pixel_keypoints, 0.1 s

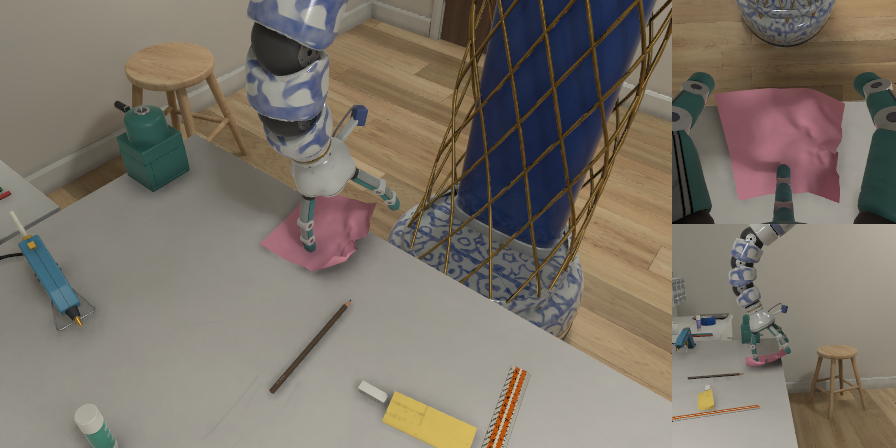R 10 -32 856, 27 43 86, 35 79 -51, 142, tips 0 -78 147, 68 39 147, -71 40 147. Camera 618, 1 -72 -69

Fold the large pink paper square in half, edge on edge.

R479401490485403491524526493t500499500i501500500m484511490
